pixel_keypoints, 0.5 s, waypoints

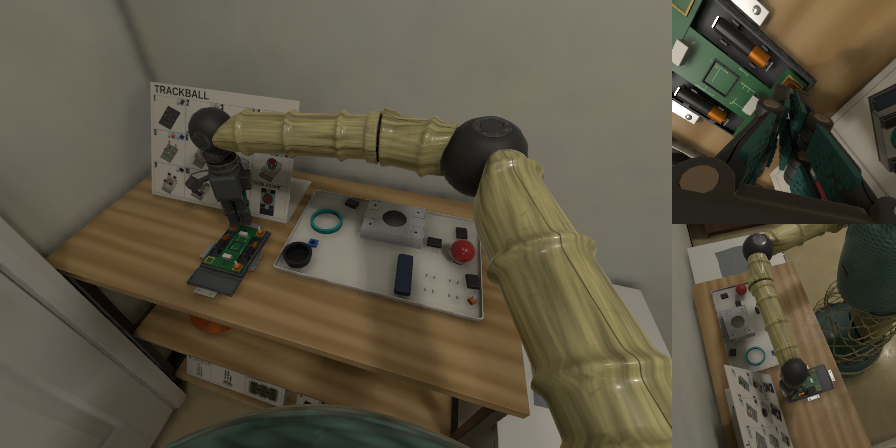R -235 -15 759, 1 71 70, -10 -70 71, 4. Base. Camera 1369, 0 -71 -70

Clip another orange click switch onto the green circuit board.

R394440518405500520405493513 B500500500
